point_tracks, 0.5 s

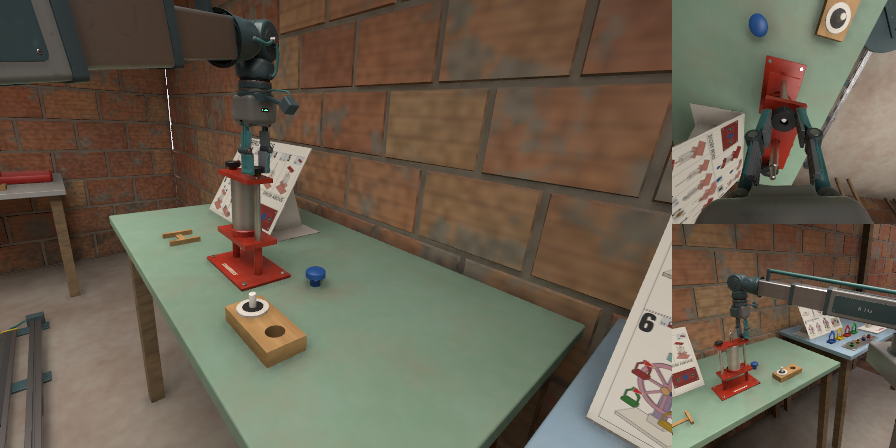R -162 -117 682, -6 95 30, -57 22 -79, 30. Base. Camera 353, 5 -95 -30
0: (254.3, 102.9, 0.645)
1: (264.3, 164.4, 0.701)
2: (245.8, 166.4, 0.662)
base: (0.000, 0.000, 0.000)

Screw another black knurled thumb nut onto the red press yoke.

0: (254.2, 104.0, 0.646)
1: (260.1, 166.7, 0.682)
2: (250.6, 166.0, 0.683)
